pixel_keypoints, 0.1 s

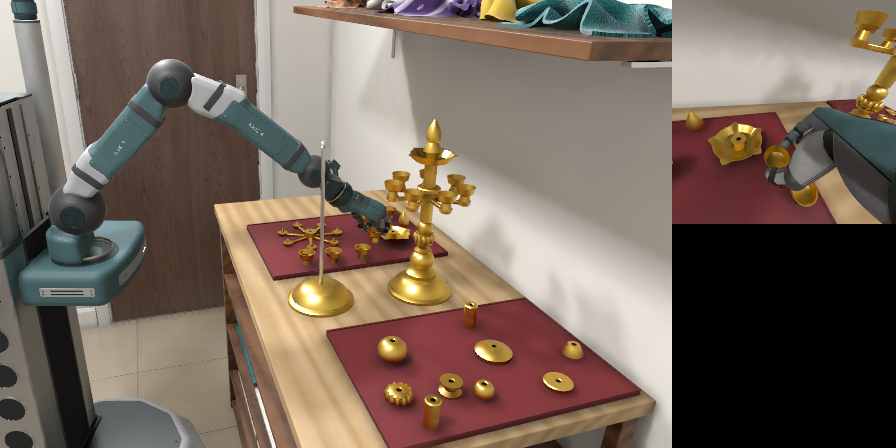R 97 14 1391, 18 62 76, 93 15 -34, 20, tips 15 23 124, 15 71 125, 6 44 63. Base. Camera 619, 3 -92 -39

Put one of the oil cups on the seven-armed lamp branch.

R511455508513500506523503510t501510498i501490498m500500500 B500500500
